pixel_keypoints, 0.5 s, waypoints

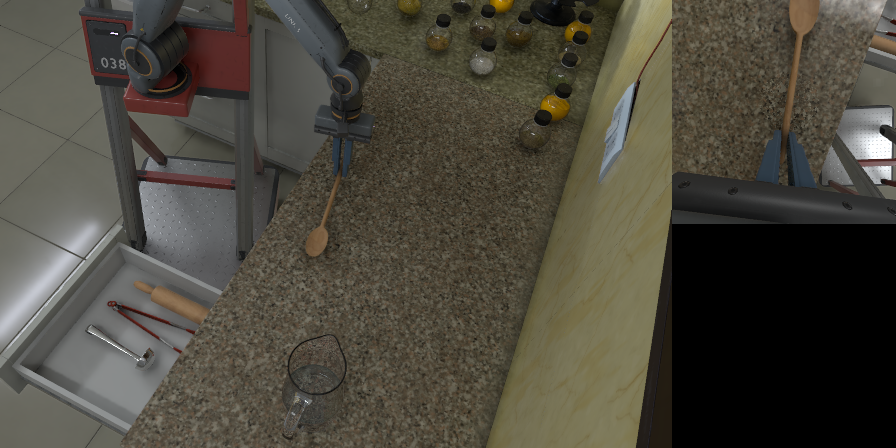R 12 -132 1394, -5 65 76, -97 -22 12, 11. Camera 1956, 8 -57 -82

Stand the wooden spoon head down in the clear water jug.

R495358332518413345510410351
